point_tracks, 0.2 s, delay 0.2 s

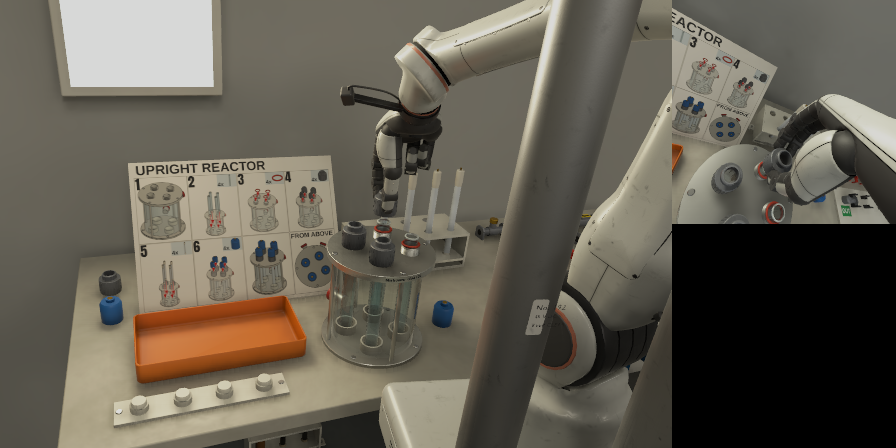R 92 -49 998, -7 90 43, -1 -43 90, 32, tips 22 41 176, 34 95 178, 9 94 178, -14 61 79, -31 59 72. Base. Camera 642, 7 -90 -42
0: (393.3, 131.5, 0.947)
1: (387.2, 201.7, 0.974)
2: (384.4, 190.6, 1.022)
3: (0.022, 0.041, 0.176)
4: (0.034, 0.095, 0.178)
5: (0.009, 0.094, 0.178)
6: (-0.014, 0.061, 0.079)
7: (-0.031, 0.059, 0.072)
base: (0.000, 0.000, 0.000)

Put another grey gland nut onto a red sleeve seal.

0: (392.4, 141.4, 0.954)
1: (385.9, 209.1, 0.988)
2: (383.9, 200.9, 1.022)
3: (0.022, 0.059, 0.171)
4: (0.033, 0.086, 0.175)
5: (0.009, 0.084, 0.174)
